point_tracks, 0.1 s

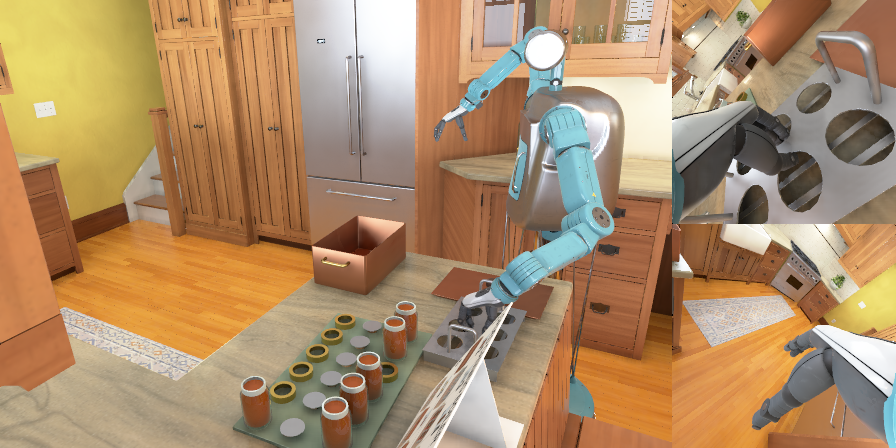R 486 -361 2107, 5 93 36, -97 -3 22, 96, tips 15 -12 123, 21 106 124, 4 106 125. L 351 266 1239, 5 93 36, 85 14 -50, 9, tips 15 -34 124, 24 -59 125, 6 -56 125. Base. Camera 735, -5 -93 -36
0: (451.1, 108.6, 2.065)
1: (464.4, 137.3, 2.094)
2: (436.2, 137.5, 2.121)
3: (0.015, -0.012, 0.123)
4: (0.021, 0.106, 0.124)
5: (0.004, 0.106, 0.125)
10: (478.9, 287.5, 1.196)
11: (482.3, 331.8, 1.232)
12: (470.8, 328.9, 1.246)
13: (0.015, -0.034, 0.124)
14: (0.024, -0.059, 0.125)
15: (0.006, -0.056, 0.125)
base: (0.000, 0.000, 0.000)

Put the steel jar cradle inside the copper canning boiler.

0: (451.1, 108.6, 2.065)
1: (464.4, 137.3, 2.095)
2: (436.2, 137.5, 2.121)
10: (479.0, 286.7, 1.195)
11: (480.6, 330.7, 1.233)
12: (472.6, 328.6, 1.243)
13: (0.016, -0.044, 0.121)
14: (0.023, -0.053, 0.124)
15: (0.006, -0.054, 0.123)
